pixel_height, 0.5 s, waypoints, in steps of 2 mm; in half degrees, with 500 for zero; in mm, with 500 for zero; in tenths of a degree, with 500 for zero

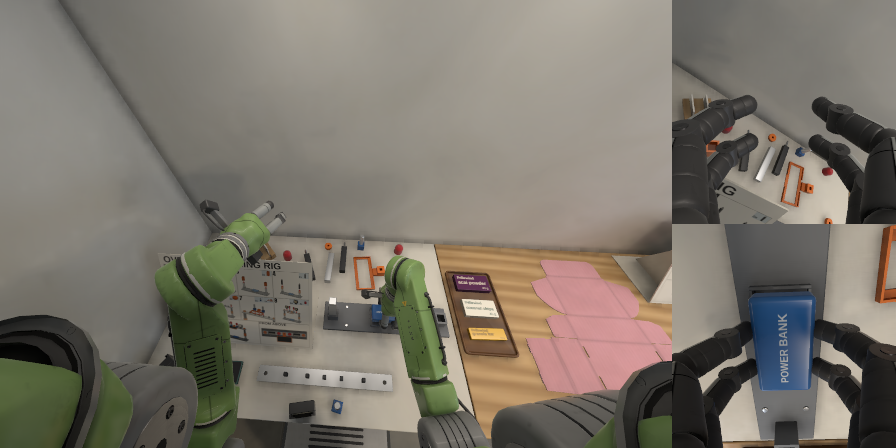R 160 754 262, 0 100 0, 7 0 100, 43, tips 18 -30 146, 18 30 146, -18 30 146, -18 -30 146. L -169 417 359, 5 50 86, 83 -51 24, 44, tips 19 30 146, 18 -30 147, -18 -31 146, -18 31 146. Base. Camera 1613, 0 77 64, 100 0 0

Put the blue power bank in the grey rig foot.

R385314420501500501485t500525491i500464485m500464485r500536485 L262218598500500500501t500500500i500500500m500500500r500500500 B500500500
